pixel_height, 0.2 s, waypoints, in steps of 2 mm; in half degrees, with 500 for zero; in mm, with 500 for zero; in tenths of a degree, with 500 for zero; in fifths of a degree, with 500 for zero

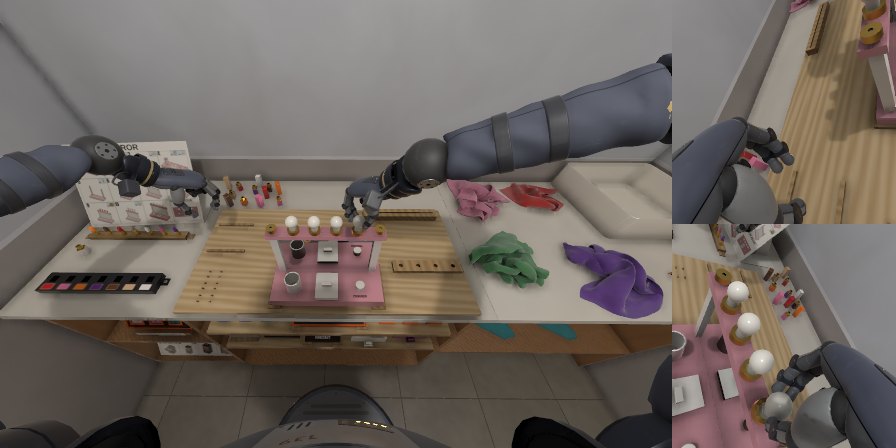R 56 386 361, 0 100 0, -68 0 73, 21, tips 15 29 124, 24 65 125, 6 65 125, -10 42 56, -22 41 51. L -356 422 435, 0 100 1, -77 0 -64, 35, tips 16 -22 124, 23 -72 125, 6 -72 125, -10 -40 66, -21 -39 59. Base. Head 0 48. Camera 1456, 0 74 67, 100 0 0

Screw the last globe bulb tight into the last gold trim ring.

R358218535500537500485t502516495i499493498m500494497r500500500l500500500 L203208517500500500499t500500500i500500500m500501500r500500499l500500500 B500500500
